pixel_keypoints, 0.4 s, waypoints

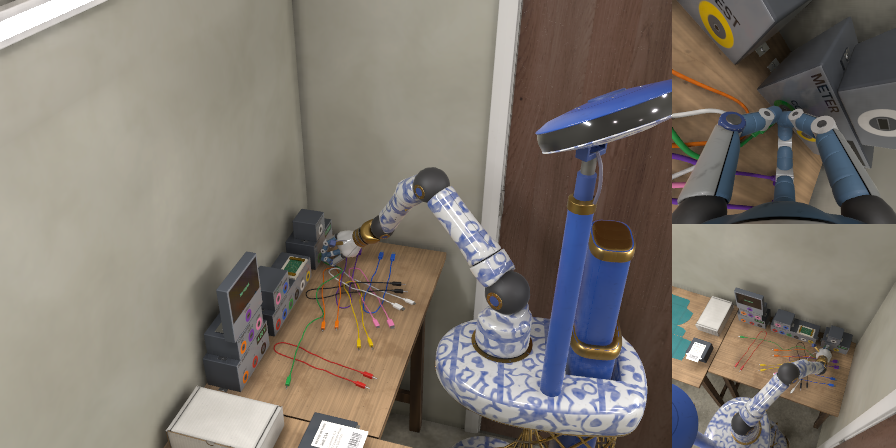R -37 103 2279, -72 38 59, 6 -80 59, 0, tips 0 -11 145, -1 -1 141, -8 7 145. Base. Camera 2189, -4 -84 -54

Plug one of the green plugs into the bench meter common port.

R514526500t500512494i489494492m516489490 B500500500
